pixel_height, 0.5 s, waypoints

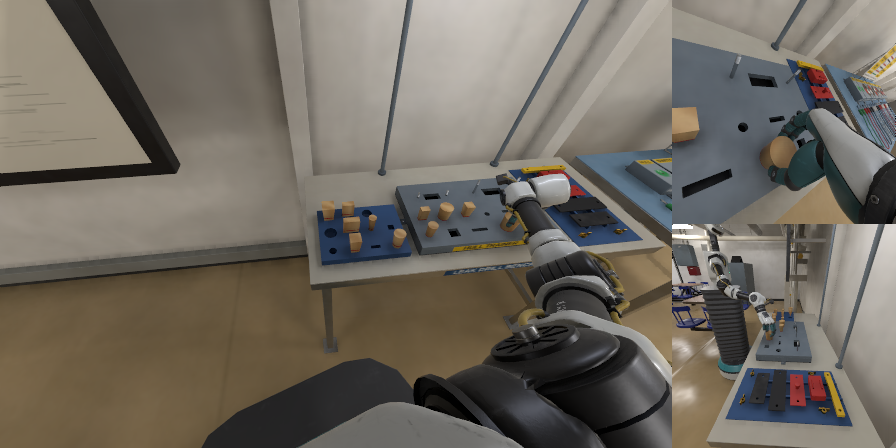R 572 613 558, 0 100 -2, 63 1 78, 41, tips 16 18 124, 23 74 125, 6 74 125, -10 43 56, -22 42 51. Base. Head -23 49. Camera 672, 0 75 66, 100 0 0

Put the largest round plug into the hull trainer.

R512217060500500500487t501500500i501500500m500499500r500499500l500500500 B500500500 E501500
